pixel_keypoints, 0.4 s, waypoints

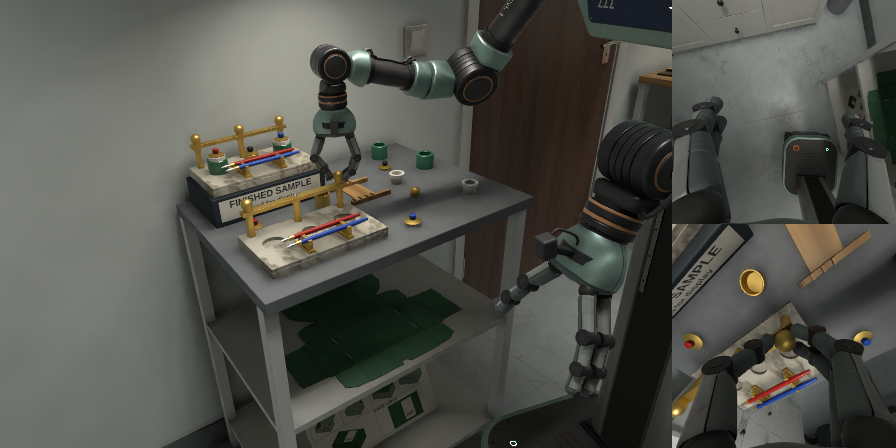R 3 -112 1140, 6 88 46, 100 -5 -4, 18, tips 0 -19 146, 12 15 146, -12 17 147. L 243 139 616, -35 88 32, -29 -43 85, 126, tips 0 75 145, 12 -74 147, -12 -74 147. Base. Camera 534, -6 -88 -46

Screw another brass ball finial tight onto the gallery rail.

R498342502498420508504424496t500517493i500489496m500488496 L752542500 B500500500
